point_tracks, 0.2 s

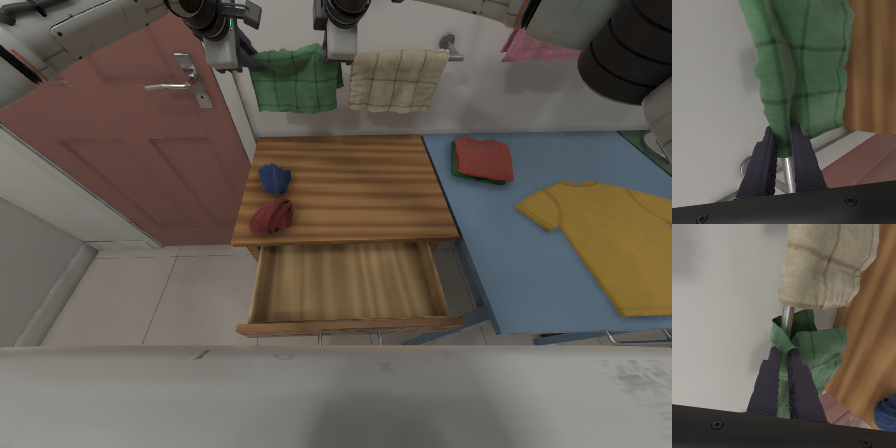R -19 -387 509, -19 -26 95, 2 96 27, 11. L -200 -395 542, 7 -28 96, 2 96 28, 16. Base. Head 0 56. Camera 1328, 0 -56 -83
0: (337.0, 21.6, 0.395)
1: (326.4, 44.8, 0.505)
2: (326.8, 60.5, 0.513)
10: (225.7, 33.3, 0.427)
11: (253.3, 68.4, 0.547)
12: (251.5, 51.0, 0.537)
base: (0.000, 0.000, 0.000)
head: (0.000, 0.978)

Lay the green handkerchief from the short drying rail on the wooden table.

0: (336.9, 21.4, 0.395)
1: (326.4, 45.3, 0.505)
2: (326.8, 59.8, 0.513)
10: (226.0, 34.4, 0.428)
11: (253.4, 68.7, 0.548)
12: (251.8, 53.1, 0.539)
head: (-0.001, 0.975)
